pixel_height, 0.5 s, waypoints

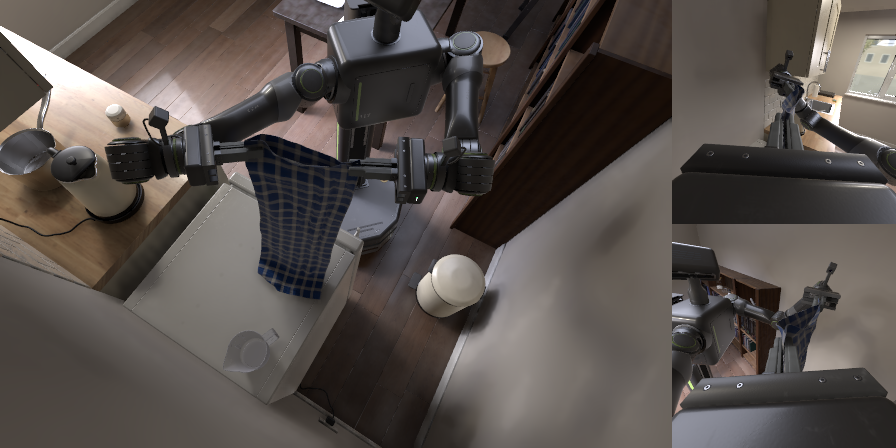R -141 538 383, 96 17 23, 27 -22 -94, 2. L 42 528 340, -100 0 5, 5 -1 100, 3. Camera 1103, 1 92 40, 100 -1 0

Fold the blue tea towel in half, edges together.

R272140515478483525498 L361157522499527500497
